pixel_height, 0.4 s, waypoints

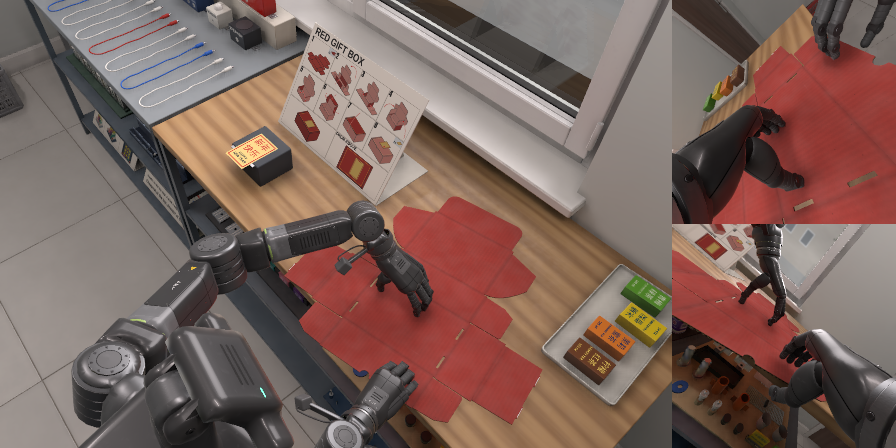R 98 1102 463, 30 87 39, 53 -49 69, 47, tips 15 16 124, 21 78 125, 4 78 125, -12 78 122, -27 81 109. L 135 1099 666, 4 100 4, -80 1 61, 82, tips 15 3 124, 21 -96 125, 4 -93 125, -12 -97 121, -28 -96 107. Base. Camera 1115, -1 78 63, 100 1 0

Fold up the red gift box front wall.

R392379014500498500501t500500500i500500500m500500500r500500500l500500500 L397301003500499501498t500498501i499502500m500498500r500499500l499499500 B500500500
